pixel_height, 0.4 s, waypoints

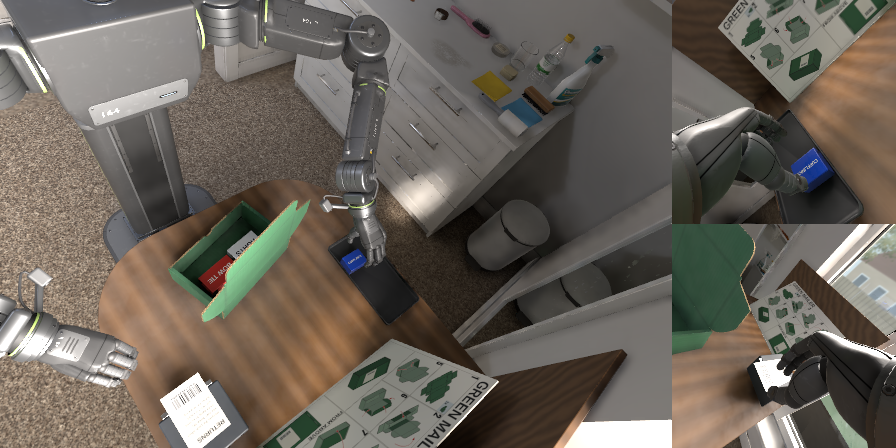R -202 696 107, 25 97 -6, 94 -26 -21, 24, tips 13 21 104, 17 57 105, 4 57 105, -10 58 102, -23 60 92. L 236 797 381, 4 100 -4, -58 5 81, 60, tips 13 -3 105, 18 -76 105, 3 -76 105, -10 -77 103, -23 -76 91. Base. Camera 888, 19 86 48, 98 -22 0

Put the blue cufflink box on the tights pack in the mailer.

R119355191500500500501t500500500i500500500m500500500r500500500l500500500 L351262023500498500501t500501500i500500500m500500500r500500500l500498499 B500500500
